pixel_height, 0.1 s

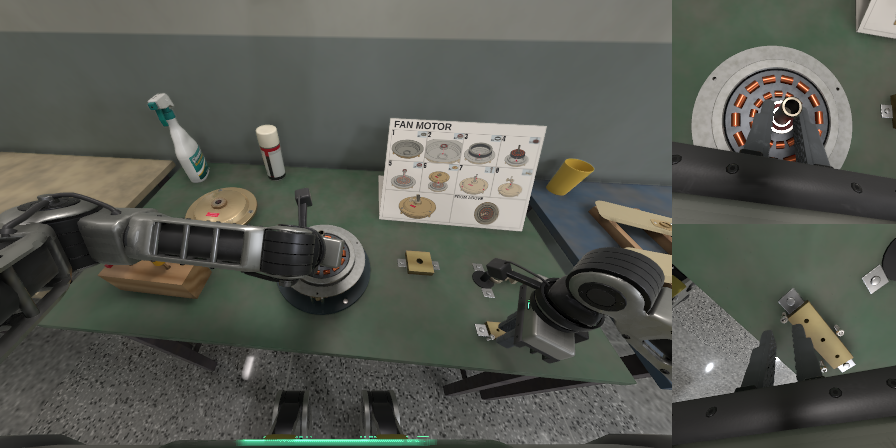R 313 441 122, 0 100 1, 54 0 84, 19. L -30 399 290, 14 78 61, 97 0 -23, 21. Base. Head 0 49. Camera 498, 0 75 66, 100 0 0

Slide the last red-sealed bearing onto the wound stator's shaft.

R505332056500500500500 L321252074494500501499 B500500500 E500499
